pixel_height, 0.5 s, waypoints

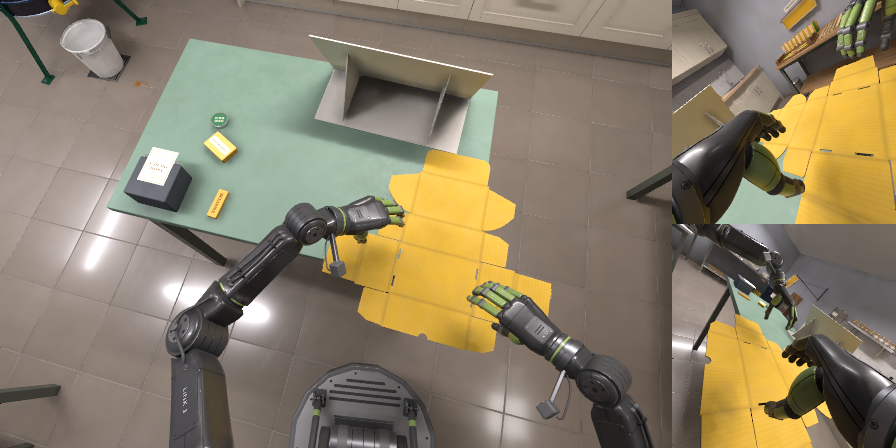R 285 809 84, -32 88 35, -60 -47 64, 74, tips 15 3 124, 21 92 125, 4 91 125, -12 92 122, -28 93 108. L 71 809 271, 30 95 7, -88 30 -35, 80, tips 15 1 124, 21 -94 125, 4 -94 125, -13 -95 122, -28 -95 107. Base. Camera 909, -4 94 34, 100 4 0

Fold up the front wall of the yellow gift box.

R456314115514498514500t500500500m500499500r500500500l500500500 L380230100500500500501t500500500i500500500m500500500r500500500l500500500 B500500500
